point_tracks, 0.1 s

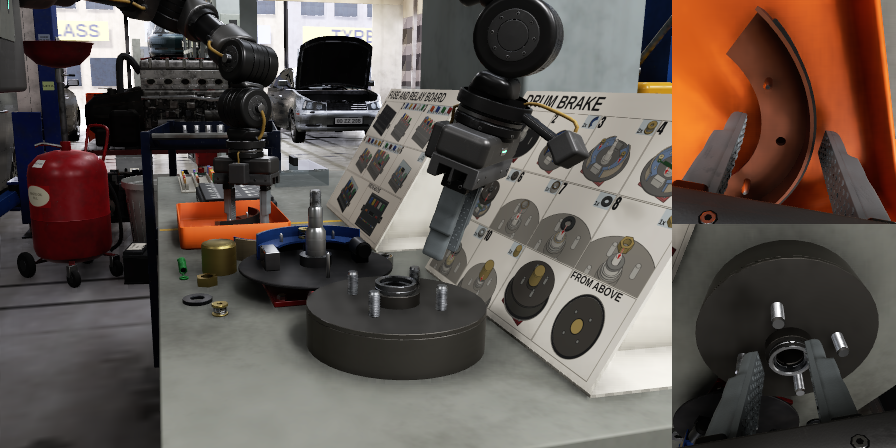R 109 18 666, -27 90 35, -50 18 -85, 32. L -162 -3 1212, 0 98 21, 96 5 -26, 54. Camera 274, 0 -98 -21
0: (484.2, 128.2, 0.624)
1: (451.6, 235.5, 0.688)
2: (433.2, 245.9, 0.644)
10: (245.0, 156.4, 1.187)
11: (265.9, 222.6, 1.202)
12: (228.4, 220.5, 1.221)

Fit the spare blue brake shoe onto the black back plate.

0: (484.3, 128.2, 0.624)
1: (451.8, 235.5, 0.688)
2: (433.3, 245.9, 0.644)
10: (244.9, 153.4, 1.186)
11: (265.9, 219.7, 1.201)
12: (228.4, 217.7, 1.220)
